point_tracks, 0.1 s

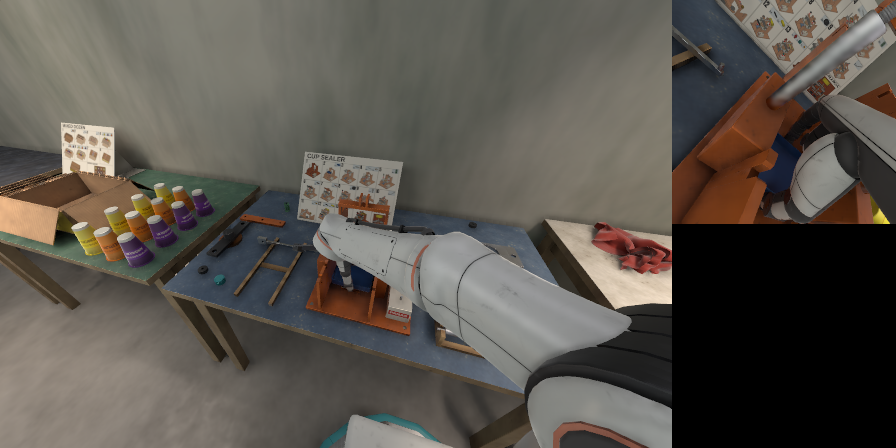R 57 159 725, 15 82 56, 27 -57 77, 56, tips 21 15 177, 22 120 178, 9 64 89, -14 61 79, -31 59 72. Base. Head 15 37. Camera 606, 0 -80 -60
0: (348.4, 243.8, 0.658)
1: (350.0, 281.3, 0.696)
2: (355.0, 263.8, 0.754)
3: (0.021, 0.015, 0.177)
4: (0.022, 0.120, 0.178)
5: (0.009, 0.064, 0.089)
6: (-0.014, 0.061, 0.079)
7: (-0.031, 0.059, 0.072)
base: (0.000, 0.000, 0.000)
head: (0.264, 0.646)

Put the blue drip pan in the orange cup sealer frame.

0: (348.3, 245.1, 0.661)
1: (350.4, 280.4, 0.705)
2: (354.4, 266.4, 0.751)
3: (0.022, 0.028, 0.176)
4: (0.023, 0.107, 0.177)
